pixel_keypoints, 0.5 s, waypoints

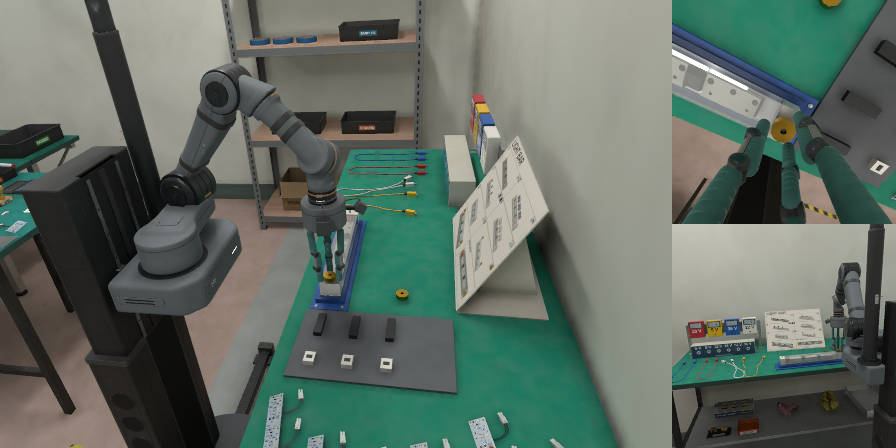R -15 117 1103, 7 87 49, 87 19 -46, 35. Base. Camera 734, -7 -87 -50

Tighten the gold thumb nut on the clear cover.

R489507500483578477503565523
